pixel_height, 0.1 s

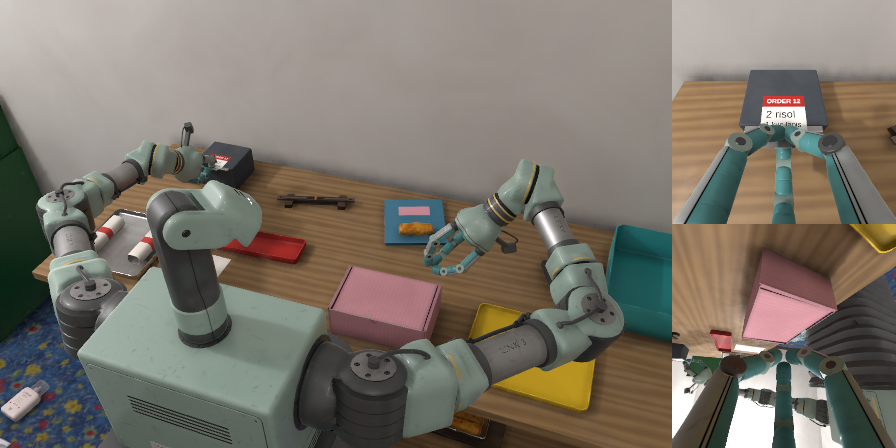R 147 850 895, -69 72 -6, -29 -35 -89, 6, tips 0 -11 147, 9 5 147, -10 5 147. L -391 931 1386, 31 60 74, 91 -40 -6, 0, tips 0 8 146, 7 -2 146, -8 -5 146. Base. Camera 1017, -3 64 77, 100 5 0

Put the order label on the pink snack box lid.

R434262167500500500499t500501500i500500500m500500500 L203160109499500500500t500493496i490505494m508505495 B500500500
